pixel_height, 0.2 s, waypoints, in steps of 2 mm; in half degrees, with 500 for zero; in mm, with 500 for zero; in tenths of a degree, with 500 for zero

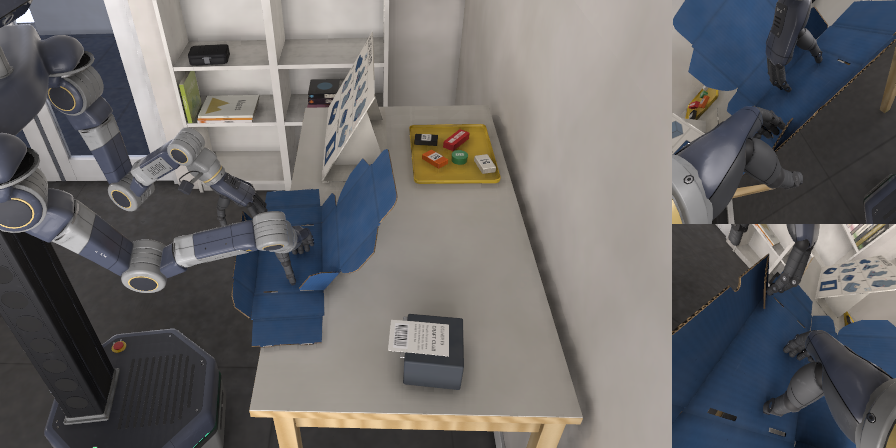R -143 952 974, 15 99 0, 4 -1 100, 84, tips 15 -4 124, 19 96 125, 4 95 125, -13 97 122, -28 97 106. L -280 919 1091, -6 100 2, -99 -7 14, 74, tips 15 -3 125, 21 -93 126, 4 -91 125, -12 -91 122, -27 -93 108. Base. Camera 1768, -3 65 76, 100 5 0

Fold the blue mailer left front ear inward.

R293268401500499502485t500504500i502500501m500499500r500500500l500500500 L235224424500497500499t500499500i500503500m500500500r500500500l500500500 B500501500
